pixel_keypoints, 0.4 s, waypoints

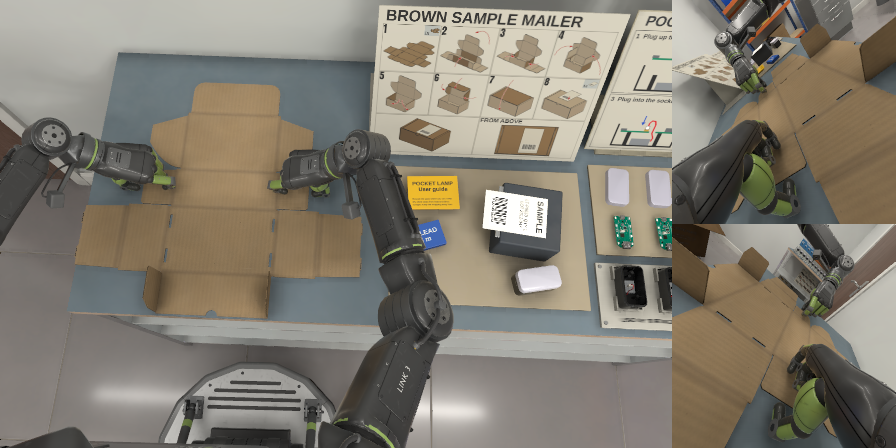R -74 -61 1086, -11 30 95, -99 -8 -9, 29, tips 16 16 107, 16 77 108, 6 43 74, -10 40 66, -21 39 60. L -370 -72 1090, 12 31 94, -99 0 12, 29, tips 16 -16 107, 16 -78 107, 6 -43 74, -10 -40 66, -22 -39 60. Base. Camera 1014, 0 -31 -95

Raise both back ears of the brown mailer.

R463419502473456502446452502t500499500m500500500r500500500l500500500 L293412503310448503335447502t500500500i500500500m500500500r500500500l500500500 B500500500
